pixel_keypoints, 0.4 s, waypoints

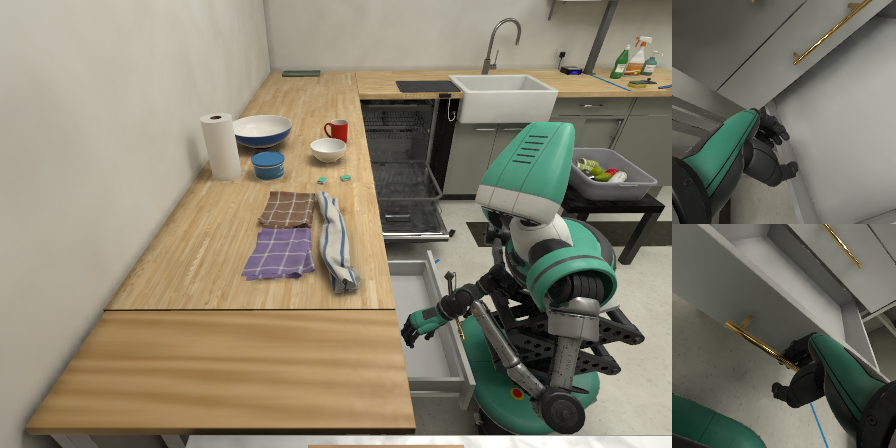R 467 344 1343, -2 82 57, -100 -3 0, 31, tips 14 26 124, 21 72 125, 4 73 125, -13 75 122, -28 76 109. L 251 342 1083, 1 82 57, 100 -1 -2, 36, tips 15 -21 124, 21 -72 125, 4 -72 125, -13 -73 122, -27 -75 109. Base. Camera 1557, -1 -82 -57

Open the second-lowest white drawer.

R629600499631634498614633499t500500500i500493499m500508500r500499500l501491500 L587625498592665499571665498t500500500i500499500m500500500r500501500l500500500 B500500500
